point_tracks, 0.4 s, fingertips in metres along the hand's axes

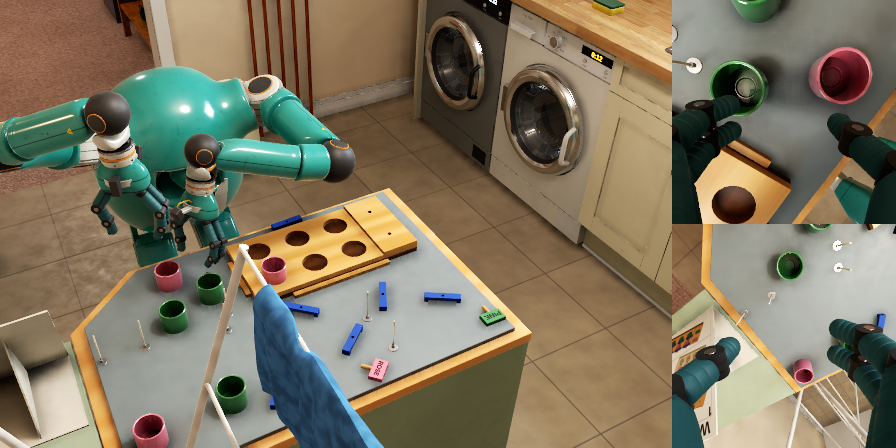R -363 7 1310, 2 79 61, 100 2 -7, 70, tips 0 -44 146, 12 43 147, -12 43 147. L -302 61 1569, -13 89 43, -84 -33 43, 69, tips 0 44 145, 12 -42 146, -12 -42 146. Base. Camera 1120, -2 -78 -62
0: (121.0, 171.5, 1.236)
1: (110.2, 226.1, 1.313)
2: (158.7, 227.3, 1.307)
3 thumb: (0.000, -0.044, 0.146)
4 index: (0.012, 0.043, 0.147)
5 middle: (-0.012, 0.043, 0.147)
10: (198.5, 201.0, 1.517)
11: (180.4, 244.2, 1.588)
12: (211.5, 258.3, 1.550)
13 thumb: (0.000, 0.044, 0.145)
14 index: (0.012, -0.042, 0.146)
15 middle: (-0.012, -0.042, 0.146)
base: (0.000, 0.000, 0.000)

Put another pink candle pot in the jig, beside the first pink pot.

0: (108.4, 182.3, 1.212)
1: (98.1, 236.9, 1.289)
2: (147.6, 238.3, 1.283)
10: (167.0, 203.1, 1.517)
11: (151.9, 245.3, 1.592)
12: (182.5, 259.5, 1.554)
14 index: (0.012, -0.043, 0.146)
15 middle: (-0.012, -0.043, 0.146)
